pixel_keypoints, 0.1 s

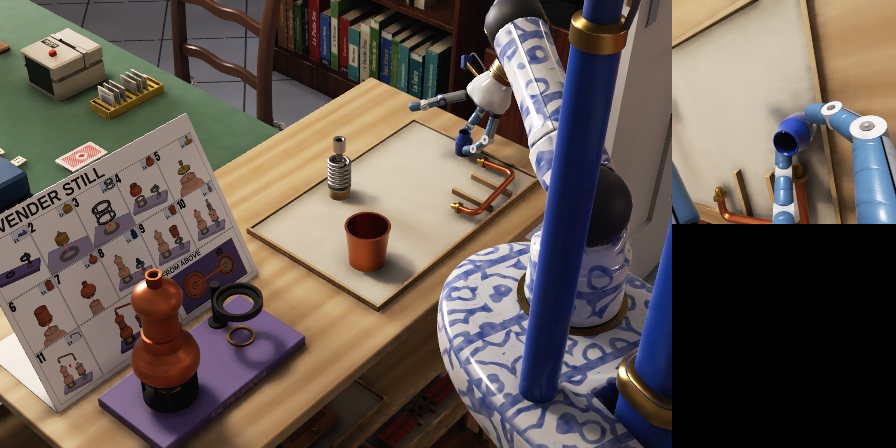R 242 -170 2076, -46 70 54, 89 33 32, 102, tips 0 -117 123, 26 15 147, -27 15 147. Base. Camera 1221, 0 -78 -63

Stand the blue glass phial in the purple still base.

R655298500599355502644382498t500498499i493496500m507496500 B500500500
